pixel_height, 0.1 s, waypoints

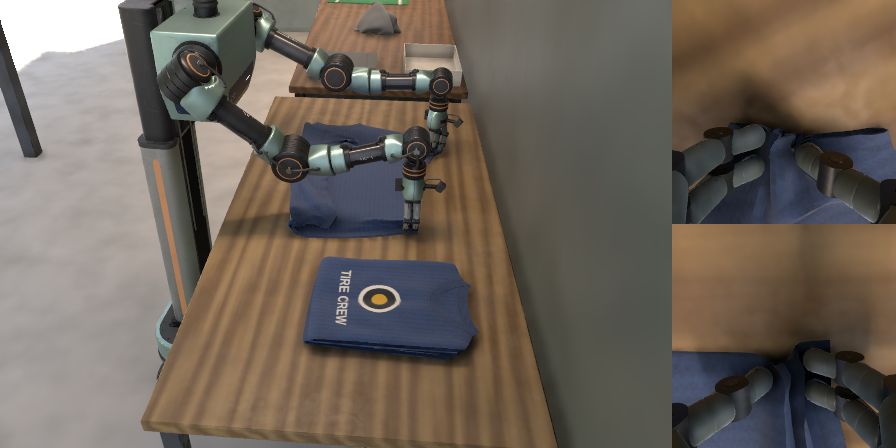R 202 910 1288, 1 100 -1, -6 -1 -100, 20, tips 0 -16 141, 12 21 144, -12 21 143. L 322 909 1695, 1 100 1, -57 1 -82, 20, tips 0 16 141, 12 -21 143, -12 -21 144. Base. Camera 924, 0 58 82, 100 0 0

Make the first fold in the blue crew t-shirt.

R408221013501500500531t500481505i500513503m500513503 L432150013499500499532t500519505i500486504m500486503 B500500500
